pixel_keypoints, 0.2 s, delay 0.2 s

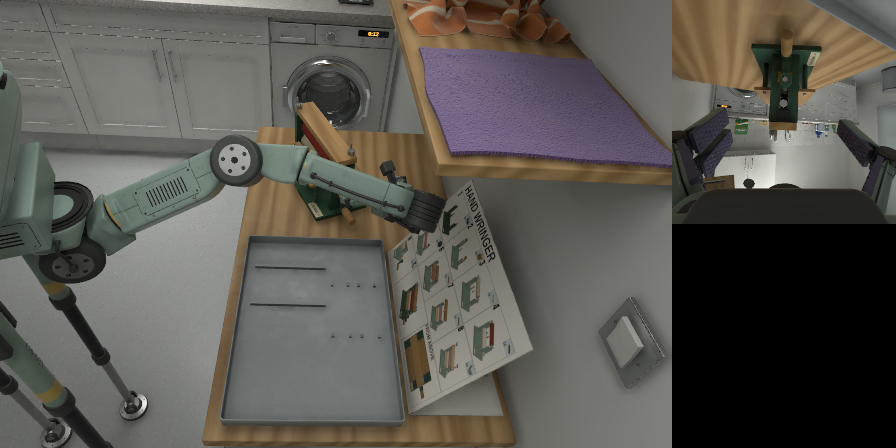R 74 -80 1079, -38 -22 90, -91 29 -31, 120. Base. Camera 890, 7 -70 -71

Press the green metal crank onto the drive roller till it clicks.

done
